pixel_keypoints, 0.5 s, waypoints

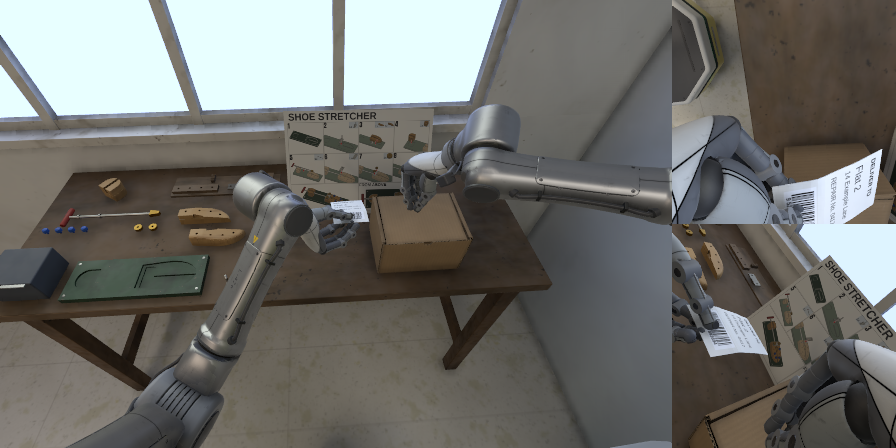R 172 -42 713, 5 71 71, -60 -54 59, 0, tips 18 45 134, 25 57 135, 6 54 135, -11 55 132. L 24 -8 721, 81 -25 54, 10 -84 -53, 0, tips 17 -44 133, 26 -55 136, 6 -57 135, -12 -52 131. Base. Head -7 49. Camera 753, 0 -66 -75

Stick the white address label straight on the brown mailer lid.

R585399500583474497573465502t500502500i500499499m500499500r500500500 L462515500511487500510499500t496489496i498507497m500506497r500500500 B522385482
